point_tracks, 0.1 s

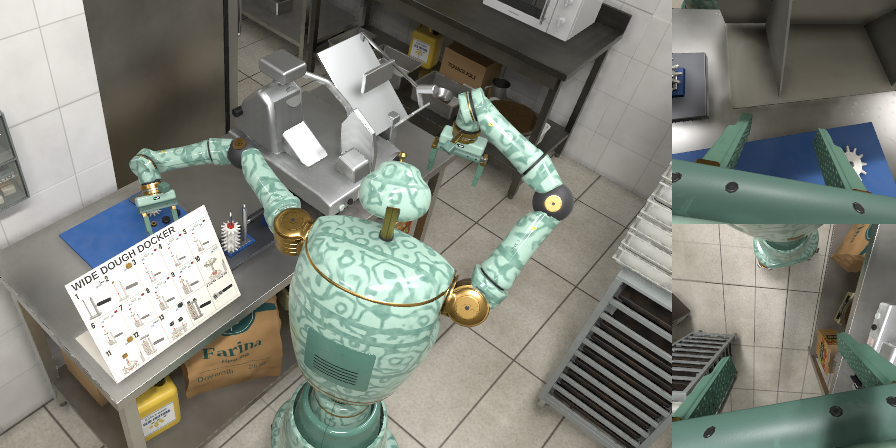R 304 -133 1649, -11 70 71, -91 -36 21, 110. L -505 28 1872, 23 97 12, -88 26 -40, 67. Base. Camera 1498, 11 -70 -71
0: (463.6, 135.3, 1.565)
1: (475.7, 180.6, 1.636)
2: (428.4, 163.5, 1.663)
10: (153.2, 192.9, 1.857)
11: (149.1, 236.3, 1.855)
12: (178.3, 228.5, 1.889)
base: (0.000, 0.000, 0.000)

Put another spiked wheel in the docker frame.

0: (463.5, 135.2, 1.565)
1: (475.7, 180.6, 1.636)
2: (428.4, 163.5, 1.664)
10: (140.0, 199.0, 1.861)
11: (131.1, 241.6, 1.858)
12: (161.4, 236.9, 1.885)
